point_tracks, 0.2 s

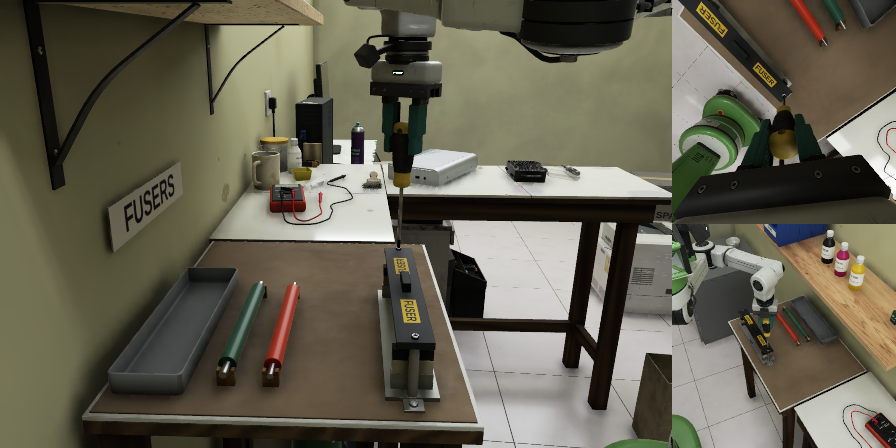R 103 -121 857, -1 95 31, -82 -18 54, 31. Base. Camera 398, 0 -95 -31
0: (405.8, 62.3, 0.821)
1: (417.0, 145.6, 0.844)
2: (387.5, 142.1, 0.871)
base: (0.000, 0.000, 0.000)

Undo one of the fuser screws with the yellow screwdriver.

0: (406.1, 64.7, 0.822)
1: (416.1, 146.4, 0.856)
2: (388.7, 145.7, 0.860)
